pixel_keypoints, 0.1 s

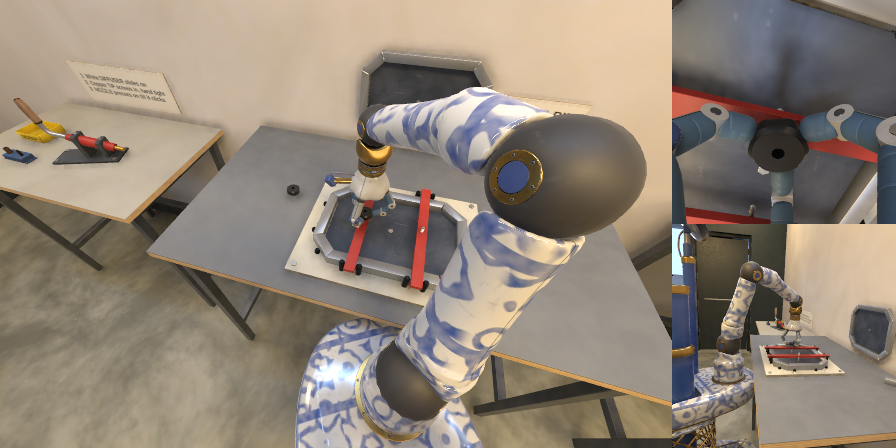R 77 -24 676, 0 64 77, 53 -66 54, 35, tips 0 -30 133, 22 9 133, -20 10 133. Base. Camera 561, 0 -64 -77

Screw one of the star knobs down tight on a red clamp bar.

R534433497523490510535481485t500508496i492495495m507493495 B500500500
